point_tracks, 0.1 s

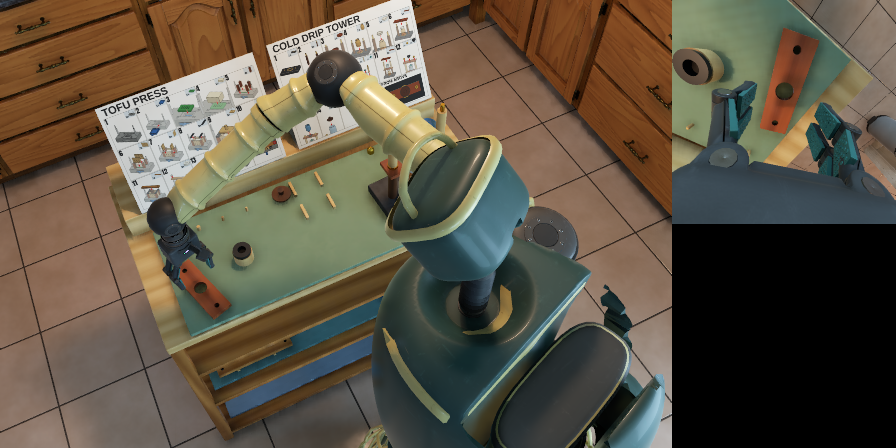R -357 113 1767, 7 56 83, -74 59 -33, 76. Base. Camera 1627, -6 -55 -83
0: (178.4, 242.7, 1.668)
1: (206.1, 257.0, 1.783)
2: (174.9, 280.6, 1.751)
base: (0.000, 0.000, 0.000)

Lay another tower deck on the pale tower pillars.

0: (179.1, 243.8, 1.671)
1: (206.5, 257.9, 1.787)
2: (175.3, 281.4, 1.755)
